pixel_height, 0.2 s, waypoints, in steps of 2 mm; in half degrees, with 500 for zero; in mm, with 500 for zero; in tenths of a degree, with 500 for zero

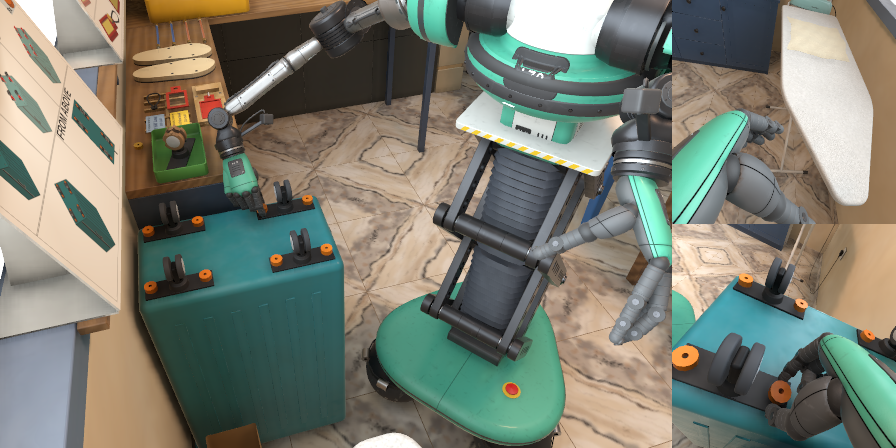R -193 838 966, 24 97 5, 18 0 -98, 15, tips 16 26 124, 16 68 126, 7 44 68, -10 40 61, -22 40 55. L 259 458 381, -67 70 -23, -51 -21 84, 96, tips 15 12 123, 21 -106 124, 4 -106 125, -13 -107 122, -28 -104 102. Base. Camera 1568, -1 68 73, 100 2 0

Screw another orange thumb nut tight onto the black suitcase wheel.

R261205366501440500503t500498500i500501500m500500500r500500500l500500500 L580290555500500500500 B500500500
